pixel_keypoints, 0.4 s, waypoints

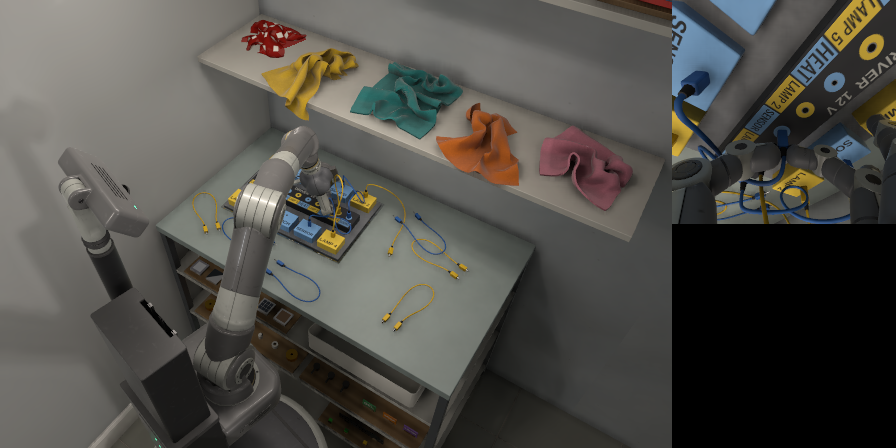R -20 -66 1835, 29 56 78, -9 -79 61, 4, tips 0 -15 157, 30 95 176, 0 12 160, -30 99 174. Base. Camera 1381, 0 -67 -74

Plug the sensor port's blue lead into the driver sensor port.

R481432500493470501492465498t500519488i500500500m500469479r500496501 B500500500
